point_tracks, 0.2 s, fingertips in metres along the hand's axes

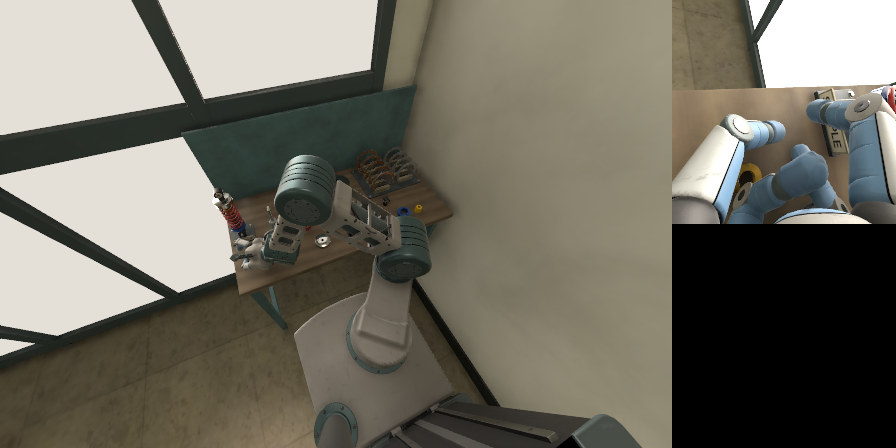R -316 116 824, -66 15 74, 43 -73 53, 17, tips 0 -12 158, 43 0 158, 0 24 158, 24 0 98. Base. Camera 750, 0 -59 -81
0: (262.7, 252.7, 0.735)
1: (245.9, 258.6, 0.814)
2: (252.3, 250.5, 0.833)
3 thumb: (0.000, -0.012, 0.158)
4 index: (0.043, 0.000, 0.158)
5 middle: (0.000, 0.024, 0.158)
6 ring: (0.024, 0.000, 0.098)
base: (0.000, 0.000, 0.000)

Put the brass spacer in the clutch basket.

0: (263.3, 252.6, 0.730)
1: (246.3, 258.5, 0.809)
2: (252.7, 250.4, 0.829)
5 middle: (0.000, 0.025, 0.158)
6 ring: (0.023, 0.000, 0.099)
